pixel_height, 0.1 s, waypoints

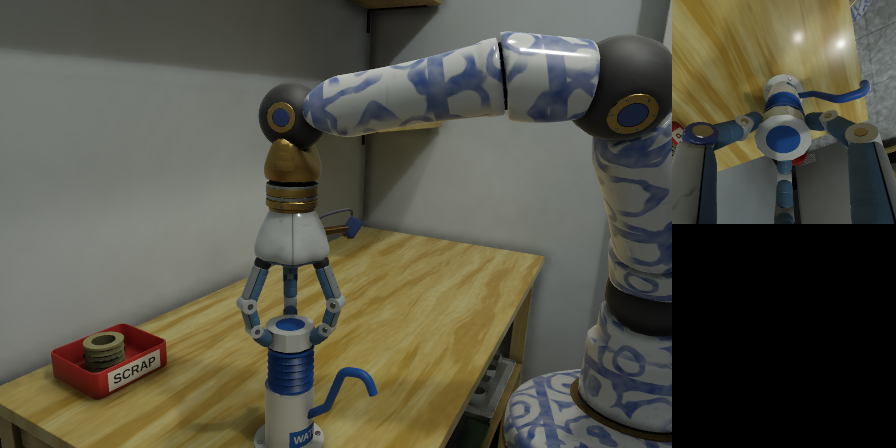R -47 268 558, 0 100 0, 11 0 -99, 52, tips 0 -34 146, 28 17 146, -30 18 146. Base. Camera 428, 1 24 97, 100 -3 0

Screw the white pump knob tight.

R290326161500576500485t500525490i470483484m532481483 B501500500
